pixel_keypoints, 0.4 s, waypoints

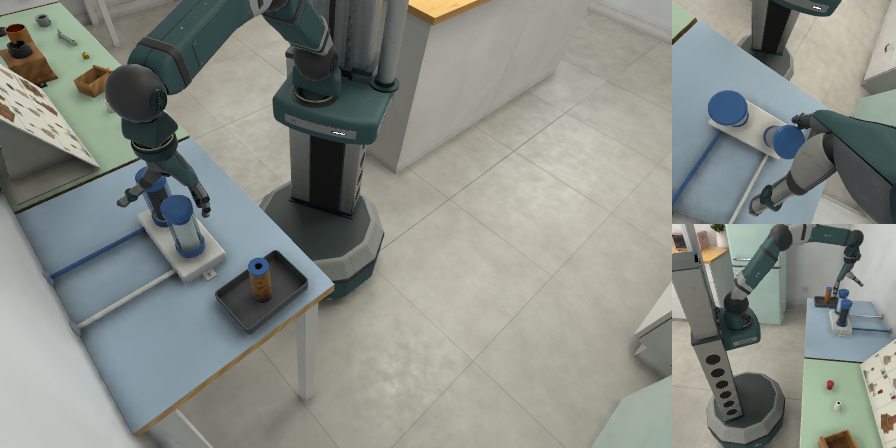R -322 -32 742, -57 71 42, 66 9 74, 96, tips 18 -9 123, 25 132 109, 4 138 115. Base. Camera 1566, 6 -62 -78

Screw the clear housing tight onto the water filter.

R352412530293481529354491526t499500500i500500500 B500500500
